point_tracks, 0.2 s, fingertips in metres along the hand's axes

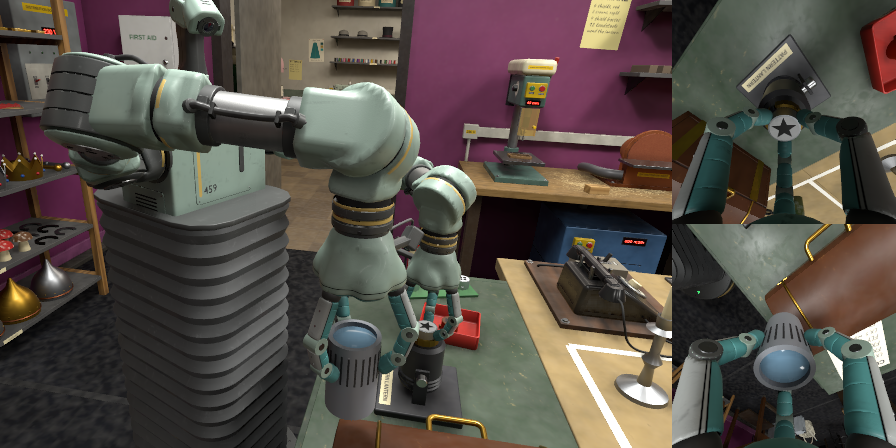R 19 143 474, -4 94 35, 26 34 -90, 51, tips 0 -33 146, 29 17 146, -29 18 146. L 157 178 754, -4 94 35, 34 -31 89, 33, tips 0 24 146, 21 -11 146, -22 -12 146. Base. Camera 566, 4 -94 -35
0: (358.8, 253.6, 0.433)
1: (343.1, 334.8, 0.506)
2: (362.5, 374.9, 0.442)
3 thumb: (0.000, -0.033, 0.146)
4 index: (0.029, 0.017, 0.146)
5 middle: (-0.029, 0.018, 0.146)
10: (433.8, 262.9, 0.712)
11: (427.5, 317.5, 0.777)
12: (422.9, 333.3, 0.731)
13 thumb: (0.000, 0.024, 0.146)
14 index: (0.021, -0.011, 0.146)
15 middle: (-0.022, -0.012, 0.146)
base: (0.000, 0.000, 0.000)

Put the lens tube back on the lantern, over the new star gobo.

0: (359.2, 253.1, 0.433)
1: (345.1, 338.2, 0.499)
2: (360.5, 369.7, 0.449)
3 thumb: (0.000, -0.010, 0.136)
4 index: (-0.002, 0.001, 0.131)
5 middle: (0.003, 0.002, 0.129)
10: (433.9, 263.7, 0.712)
11: (426.9, 320.2, 0.772)
12: (423.7, 331.9, 0.737)
13 thumb: (0.000, 0.025, 0.146)
14 index: (0.021, -0.011, 0.147)
15 middle: (-0.021, -0.012, 0.146)
